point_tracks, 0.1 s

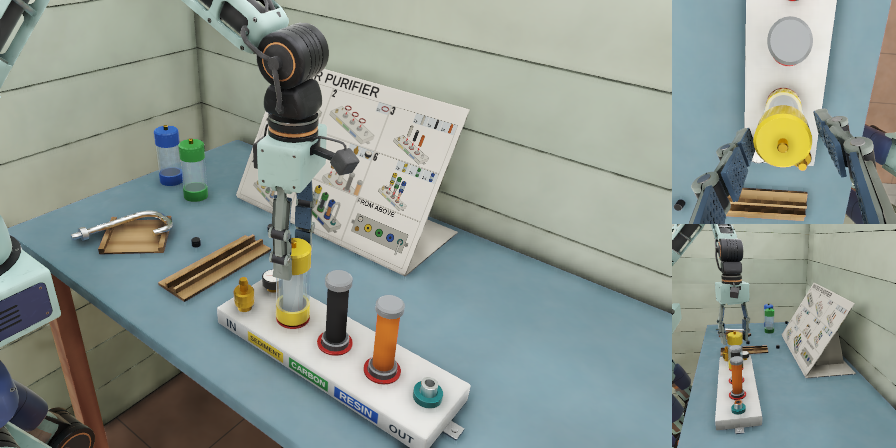R -61 39 838, -4 85 52, -33 48 -81, 65. Base. Camera 1471, 4 -85 -52
0: (292.3, 175.4, 0.775)
1: (303.4, 235.5, 0.872)
2: (280.4, 266.3, 0.804)
base: (0.000, 0.000, 0.000)

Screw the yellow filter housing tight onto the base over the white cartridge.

0: (292.1, 175.3, 0.776)
1: (290.7, 234.2, 0.874)
2: (293.5, 267.4, 0.803)
